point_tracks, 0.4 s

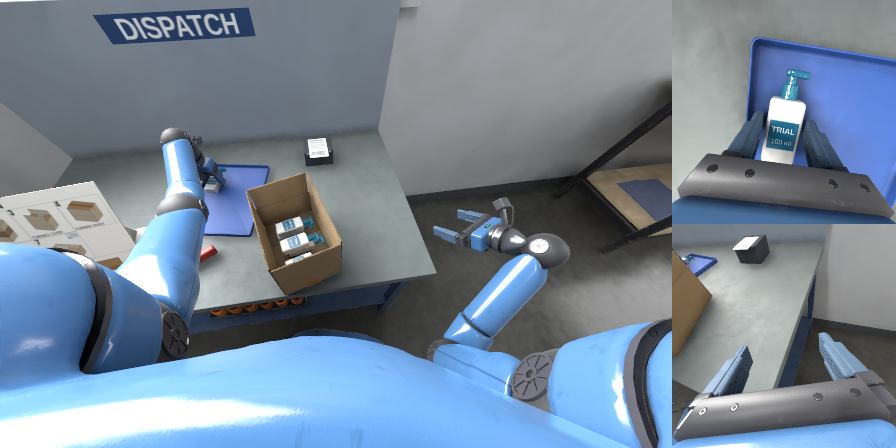R 338 -3 663, -46 -27 85, 83 -47 30, 94. L -484 -173 892, 1 36 93, 100 7 -4, 57. Base. Camera 687, 0 -53 -84
0: (491.9, 234.7, 0.562)
1: (436.0, 231.2, 0.646)
2: (462.0, 213.0, 0.680)
10: (195.4, 161.0, 0.780)
11: (222.7, 180.3, 0.890)
12: (203.9, 179.0, 0.893)
base: (0.000, 0.000, 0.000)

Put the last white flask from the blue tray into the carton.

0: (491.9, 234.7, 0.562)
1: (435.9, 231.2, 0.647)
2: (461.9, 213.1, 0.680)
10: (195.4, 161.1, 0.780)
11: (219.6, 180.2, 0.890)
12: (207.1, 179.4, 0.893)
